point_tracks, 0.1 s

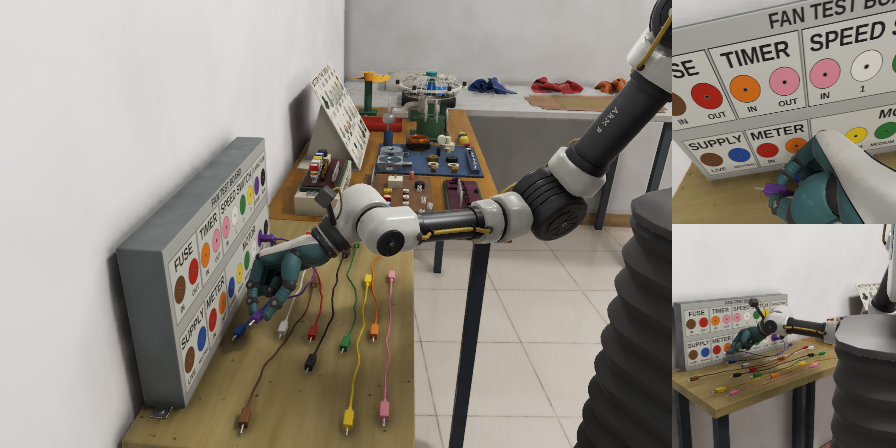R -115 132 833, -32 90 -29, -88 -17 44, 1, tips 16 35 124, 16 58 125, 7 44 68, -10 40 61, -21 40 55. Base. Camera 532, 0 -91 -42
0: (287.2, 237.6, 0.868)
1: (266.1, 310.2, 0.828)
2: (254.6, 306.9, 0.837)
3: (0.016, 0.035, 0.124)
4: (0.016, 0.058, 0.125)
5: (0.007, 0.044, 0.068)
6: (-0.010, 0.040, 0.061)
7: (-0.021, 0.040, 0.055)
base: (0.000, 0.000, 0.000)

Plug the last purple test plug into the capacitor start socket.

0: (300.3, 215.4, 0.883)
1: (271.3, 283.0, 0.847)
2: (262.2, 279.5, 0.859)
3: (0.016, 0.043, 0.122)
4: (0.017, 0.050, 0.123)
5: (0.007, 0.044, 0.065)
6: (-0.010, 0.041, 0.059)
7: (-0.021, 0.040, 0.053)
